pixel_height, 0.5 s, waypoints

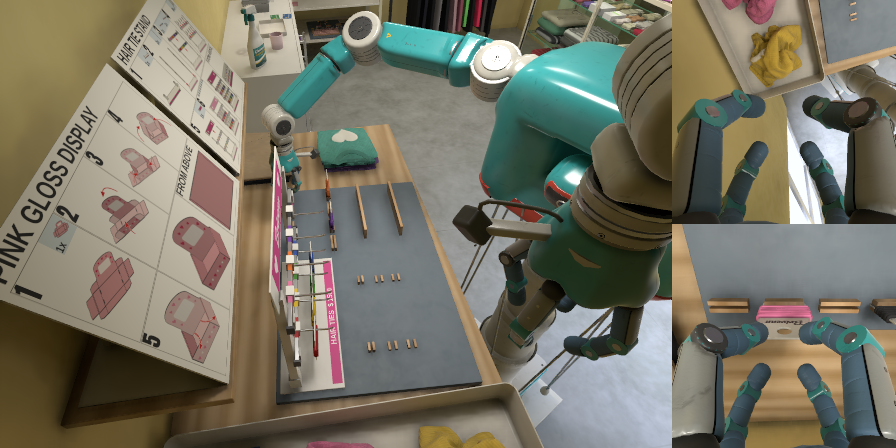R -163 729 859, 0 100 0, -64 0 -77, 36, tips 0 -25 123, 24 0 123, 0 25 123, -24 0 123. L 179 309 176, 0 100 0, -57 0 82, 42, tips 0 28 123, 28 0 123, 0 -28 123, -28 0 123. Base. Camera 861, -2 72 69, 100 3 0

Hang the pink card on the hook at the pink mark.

R288196086501501500483t500509499i489500498m500492499r509500498 L545317552500500500499i501500500m500499500r499500500 B500500500
